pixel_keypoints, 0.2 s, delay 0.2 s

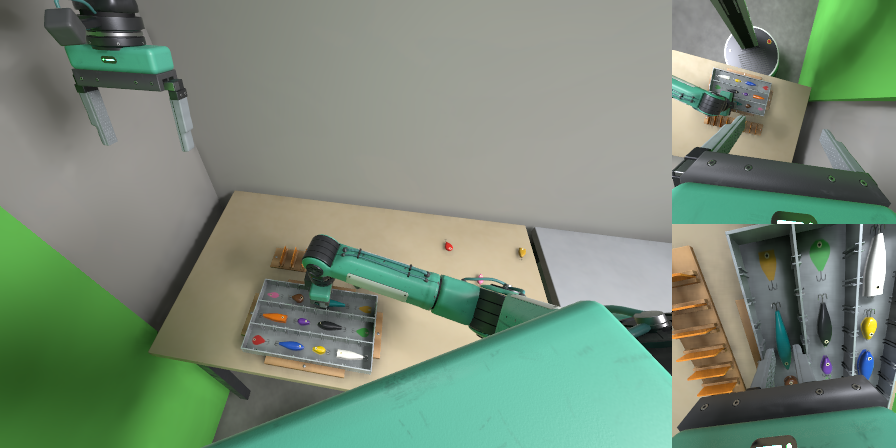R -32 202 831, 0 64 77, -16 76 -63, 26. L -281 -127 451, -5 82 57, -100 -9 4, 110. Base. Head -19 50. Camera 1648, 0 -63 -77

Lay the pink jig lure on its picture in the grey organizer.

R504564484506588485501610486 L283233500 B500500500
